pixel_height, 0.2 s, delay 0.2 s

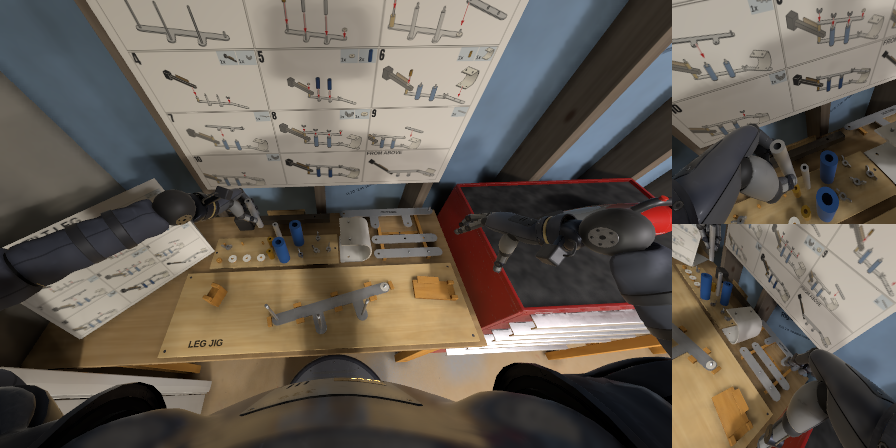R 345 472 276, -9 100 -1, -46 -3 89, 96, tips 15 -12 123, 21 106 124, 4 106 125, -13 107 122, -28 104 102. L -240 517 414, 42 91 5, 5 3 -100, 4, tips 15 -33 124, 16 -59 126, 6 -44 64, -10 -41 57, -22 -40 52. Base. Camera 721, 0 80 59, 100 0 0

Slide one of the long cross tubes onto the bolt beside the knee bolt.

R477247249t500500500i500500500m500500500r500500500l500500500 L277226226499519499496t504483494i502516494m500499499r499498499l500498499 B500500500
